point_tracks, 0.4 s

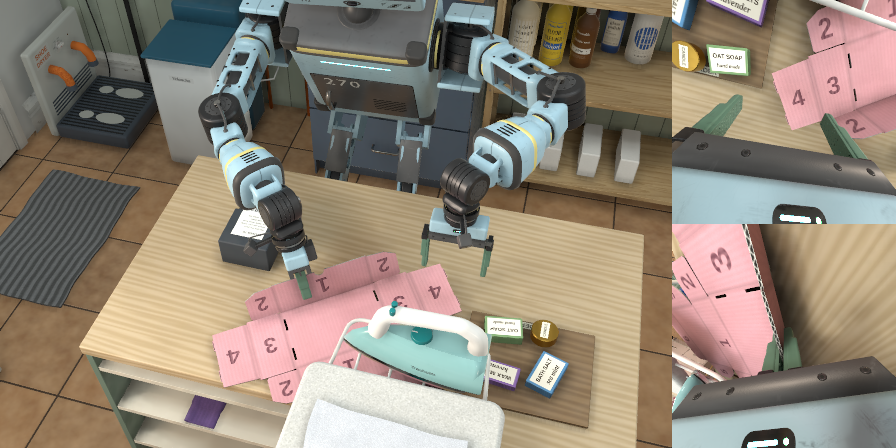R -65 146 1652, 23 85 47, -20 -43 88, 3. L 242 83 1571, 0 78 63, -96 -17 21, 110. Base. Camera 1363, -4 -68 -73
0: (290.2, 244.2, 1.596)
1: (305.6, 293.5, 1.642)
2: (303.8, 288.2, 1.662)
10: (459.2, 217.4, 1.496)
11: (421.9, 257.7, 1.585)
12: (484.9, 269.1, 1.558)
base: (0.000, 0.000, 0.000)

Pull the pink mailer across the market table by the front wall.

0: (304.0, 235.3, 1.609)
1: (319.3, 284.0, 1.656)
2: (317.9, 279.3, 1.674)
10: (459.2, 217.5, 1.496)
11: (421.9, 257.7, 1.584)
12: (484.9, 269.1, 1.558)
